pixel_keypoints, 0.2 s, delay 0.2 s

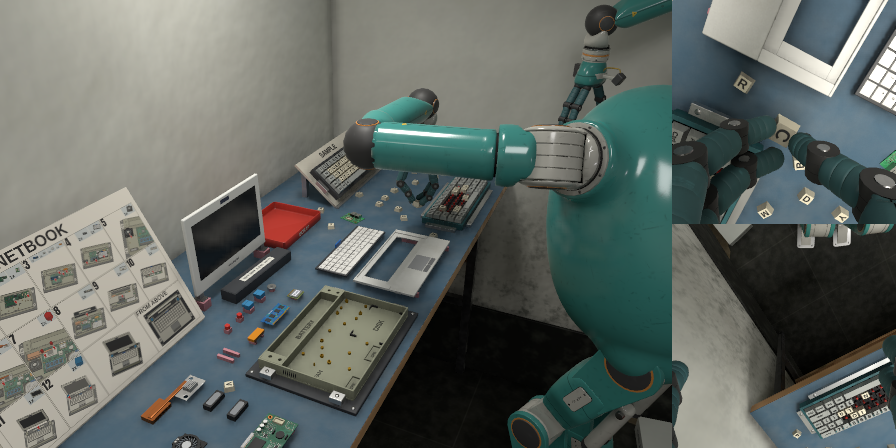R 613 -257 1433, 2 89 47, -81 28 -51, 126, tips 0 -75 146, 12 74 147, -12 74 147. L 200 -67 1433, 1 89 46, -100 -2 6, 5, tips 0 12 146, 12 -13 148, -12 -7 146. Base. Camera 710, -2 -89 -46

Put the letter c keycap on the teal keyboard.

R753272500761336500727353500 L609378556602443554609443554t500497499i500505499m500500500 B500500500
